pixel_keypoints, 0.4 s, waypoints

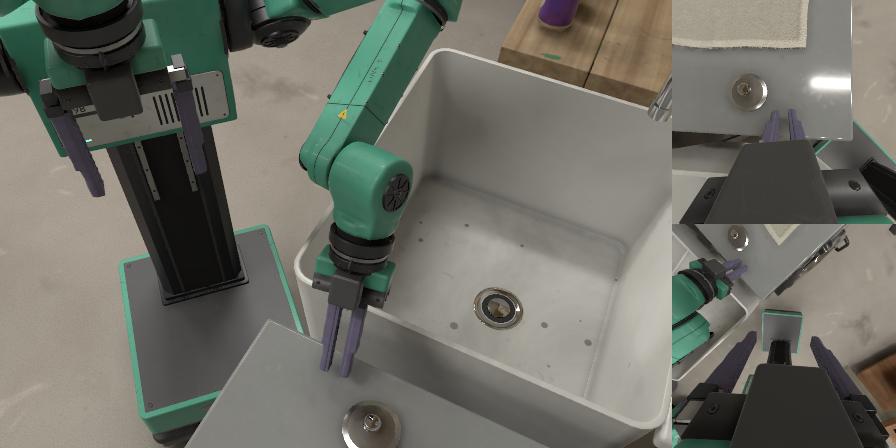R -170 -49 563, 0 61 79, -95 25 -19, 80. L 1 162 732, -16 90 41, -94 -26 20, 12. Camera 1562, 0 -61 -79

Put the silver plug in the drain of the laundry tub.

R275257501 L557599435507720447559752434
